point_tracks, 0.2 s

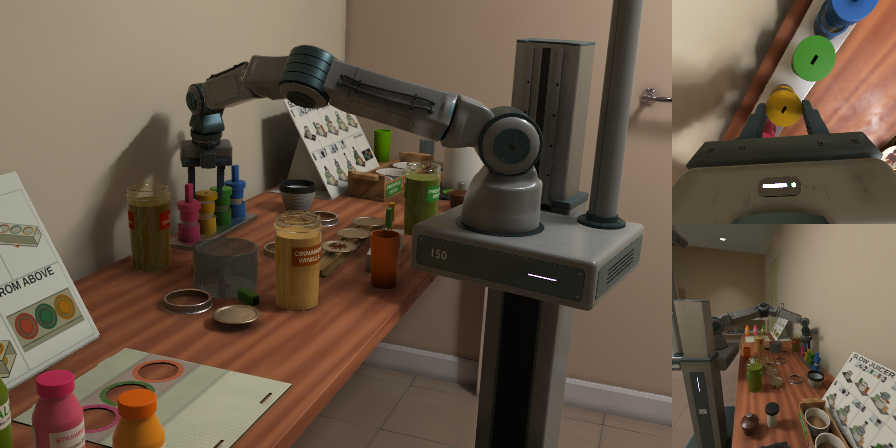R -298 -73 1882, -7 89 44, 96 -5 26, 51. Base. Camera 569, 3 -96 -28
0: (205.3, 142.2, 1.829)
1: (189.5, 191.7, 1.873)
2: (220.5, 190.5, 1.892)
base: (0.000, 0.000, 0.000)

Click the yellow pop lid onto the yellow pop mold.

0: (205.3, 142.7, 1.829)
1: (191.7, 192.2, 1.875)
2: (218.3, 191.1, 1.891)
